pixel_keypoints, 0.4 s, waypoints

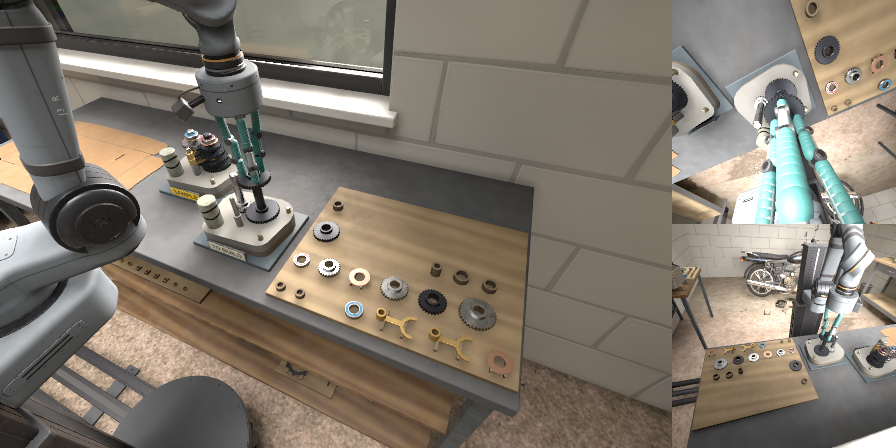R -171 -109 672, 4 72 70, 99 7 -13, 28. Base. Camera 557, -4 -71 -70

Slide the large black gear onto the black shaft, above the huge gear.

R404349516409427514426429515 B500500500
